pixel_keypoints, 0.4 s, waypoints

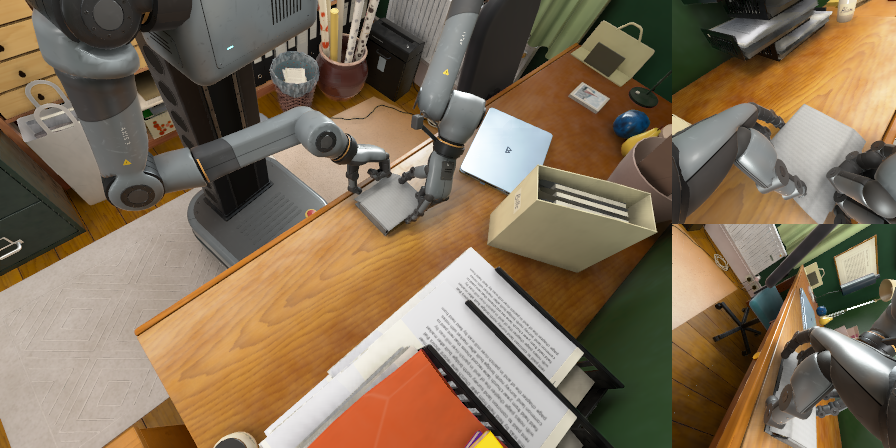R 89 -99 852, 24 71 66, 82 -51 25, 41, tips 20 7 117, 27 85 119, 6 44 75, -13 41 66. L 170 -60 824, -45 32 83, -18 -95 26, 56, tips 17 1 124, 28 -99 124, 6 -44 75, -13 -40 67. Base. Camera 1378, 8 -47 -88

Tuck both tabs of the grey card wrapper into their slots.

R526375502528449497546433495t493501500i500501500m500500500r500500500 L604426511566443508572478510t500490501i499514502m500500497r500500498 B500500500
